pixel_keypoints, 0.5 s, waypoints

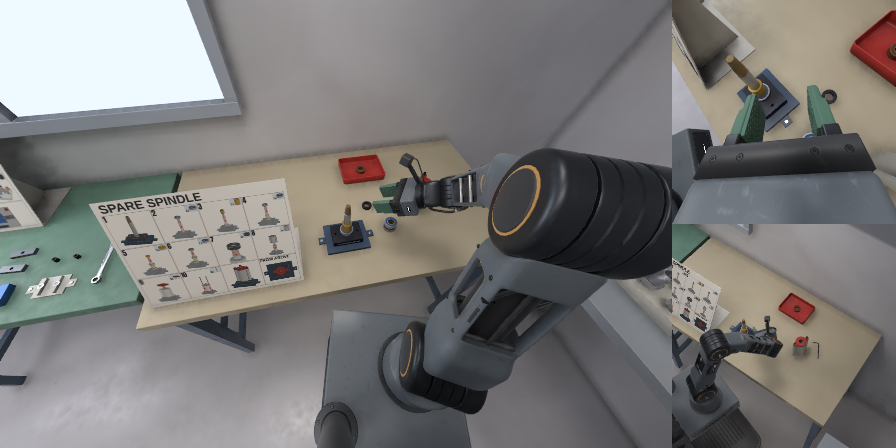R 131 -71 634, -79 2 61, 39 -74 54, 53. Base. Head 5 54. Camera 633, 0 -59 -81

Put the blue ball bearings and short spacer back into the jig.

R596481602552494603561468599 B500500500
